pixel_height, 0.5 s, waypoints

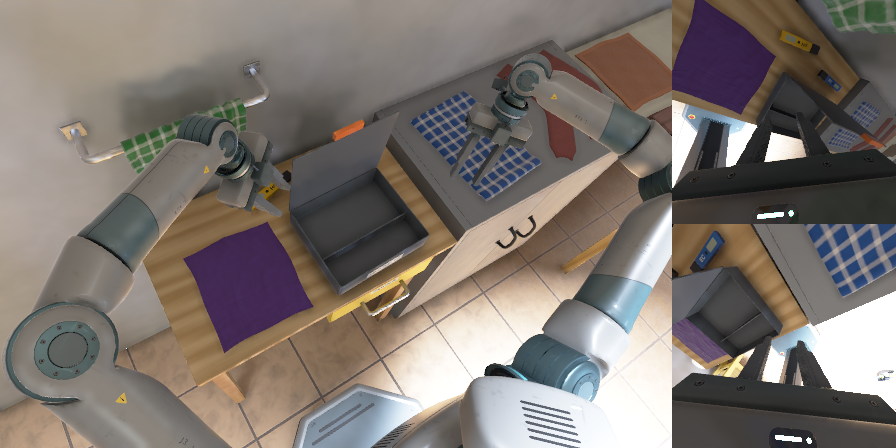R 382 842 577, -21 93 -30, 97 15 -20, 46. L -44 787 460, 38 91 16, 26 -27 93, 46. Base. Camera 1054, 8 89 46, 100 -9 0

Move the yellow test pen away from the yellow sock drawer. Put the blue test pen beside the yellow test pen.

R433169142470560508500 L270218178501441462500 B500500500
